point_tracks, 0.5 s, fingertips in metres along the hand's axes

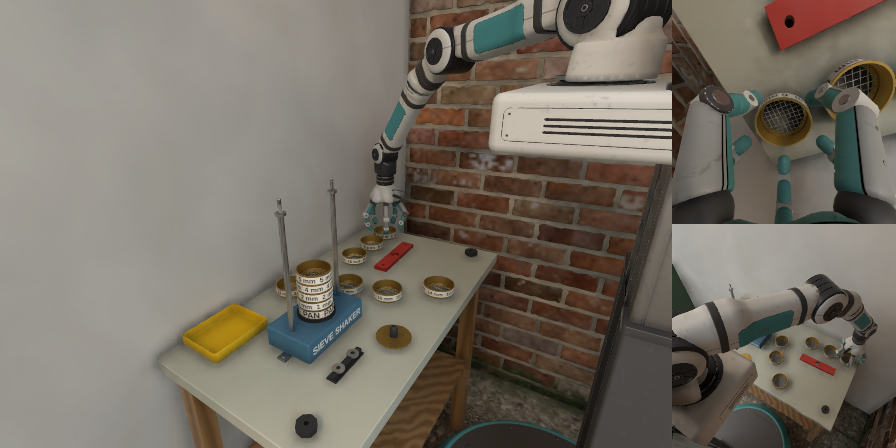R 172 2 1320, 4 93 37, -93 -10 35, 88, tips 0 -52 147, 50 -16 147, 31 42 146, -30 42 146, -50 -16 146. Base. Camera 543, -4 -93 -37
0: (384.1, 190.7, 1.276)
1: (399.2, 225.0, 1.301)
2: (369.1, 222.0, 1.339)
3 thumb: (0.000, -0.052, 0.147)
4 index: (0.050, -0.016, 0.147)
5 middle: (0.031, 0.042, 0.146)
6 ring: (-0.030, 0.042, 0.146)
7 little: (-0.050, -0.016, 0.146)
base: (0.000, 0.000, 0.000)

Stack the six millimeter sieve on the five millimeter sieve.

0: (384.1, 196.9, 1.284)
1: (396.7, 230.6, 1.312)
2: (371.5, 227.9, 1.345)
3 thumb: (0.000, -0.044, 0.147)
4 index: (0.041, -0.014, 0.147)
5 middle: (0.026, 0.036, 0.146)
6 ring: (-0.026, 0.035, 0.146)
7 little: (-0.041, -0.014, 0.146)
